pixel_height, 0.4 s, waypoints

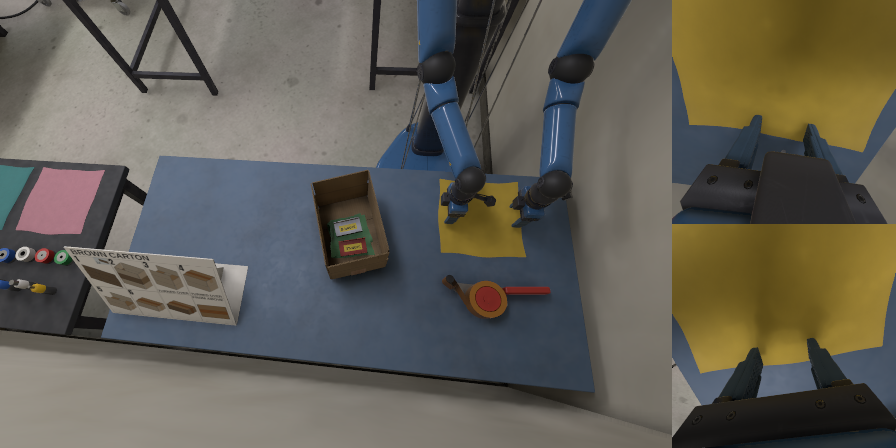R 318 1038 416, 0 100 0, -8 0 -100, 60. L 535 1039 398, 0 100 0, 8 0 100, 58. Base. Camera 1067, -6 94 34, 100 6 0

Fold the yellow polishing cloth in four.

R447213014499500500500 L514216015 B500500500
